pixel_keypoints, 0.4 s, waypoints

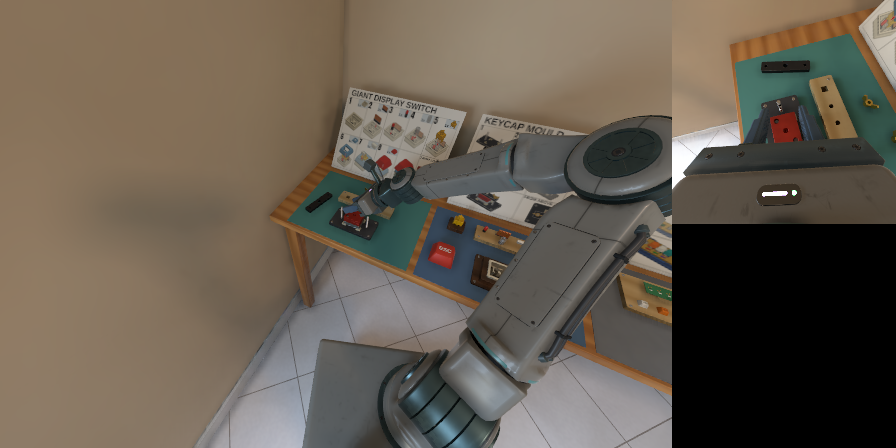R 50 -60 776, -56 14 81, 61 -59 53, 42. Base. Camera 635, 0 -65 -76

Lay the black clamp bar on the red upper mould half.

R514456503493464537510457514 B500500500
